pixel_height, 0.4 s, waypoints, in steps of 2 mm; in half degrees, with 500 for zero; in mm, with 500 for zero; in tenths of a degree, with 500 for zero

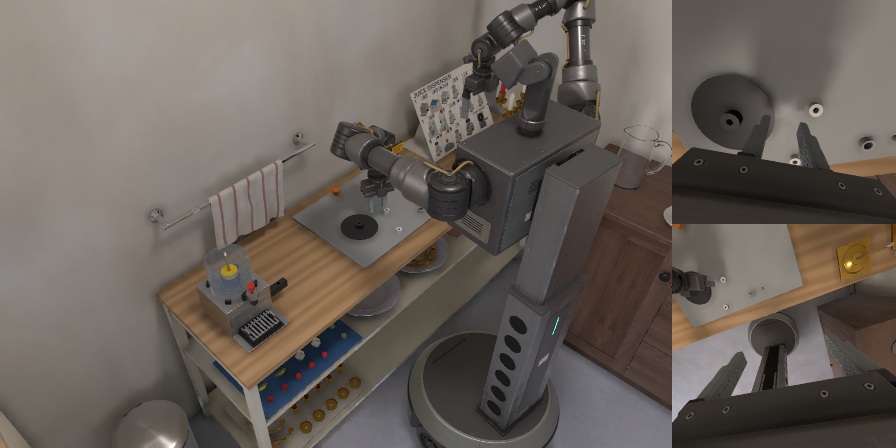R 422 919 1576, 0 100 0, 79 0 61, 110. L 101 1286 1537, 0 100 -1, 94 0 35, 38. Base. Camera 2094, -2 66 75, 100 4 0

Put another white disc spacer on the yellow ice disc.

R477107588 L386204393501511500500 B500500500
